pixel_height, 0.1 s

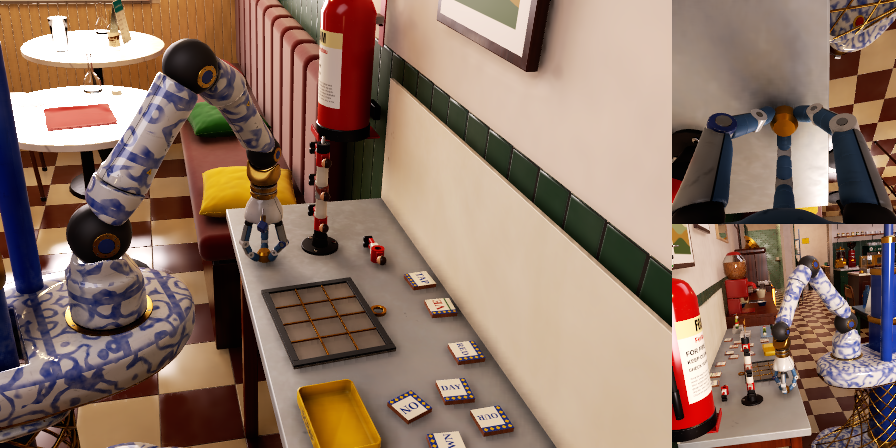R -132 823 1413, 0 100 -1, -89 0 45, 25, tips 0 -20 146, 18 10 146, -18 11 146. Base. Camera 841, 2 46 89, 100 -4 0

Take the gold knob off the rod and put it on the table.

R263254014500500500485t500514493i483490491m517490490 B500500500
